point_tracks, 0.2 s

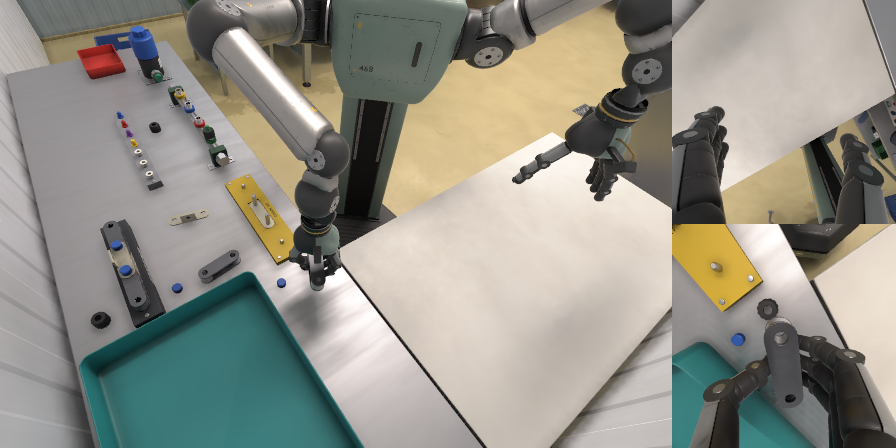R -46 91 774, -6 60 80, 99 -4 10, 14, tips 0 -16 143, 23 17 146, 0 15 146, -23 16 146. L 434 -83 662, -7 60 80, -99 -11 0, 126, tips 0 76 145, 23 -74 147, 0 -74 147, -23 -74 147. Base. Camera 765, 6 -60 -80
0: (315.2, 232.7, 0.678)
1: (307.2, 263.6, 0.772)
2: (322.1, 262.8, 0.775)
3: (0.000, -0.016, 0.143)
4: (0.023, 0.017, 0.146)
5: (0.000, 0.015, 0.146)
6: (-0.023, 0.016, 0.146)
10: (600.9, 129.9, 0.567)
11: (521.0, 176.1, 0.663)
12: (595.8, 184.7, 0.662)
13: (0.000, 0.076, 0.145)
14: (0.023, -0.074, 0.147)
15: (0.000, -0.074, 0.147)
16: (-0.023, -0.074, 0.147)
base: (0.000, 0.000, 0.000)

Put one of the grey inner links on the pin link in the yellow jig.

0: (296.7, 214.4, 0.696)
1: (295.3, 246.6, 0.792)
2: (303.8, 244.8, 0.795)
3: (0.000, -0.005, 0.139)
4: (0.023, 0.009, 0.143)
5: (0.000, 0.009, 0.144)
6: (-0.023, 0.008, 0.143)
10: (600.0, 130.0, 0.567)
11: (520.3, 176.2, 0.663)
12: (595.3, 184.7, 0.662)
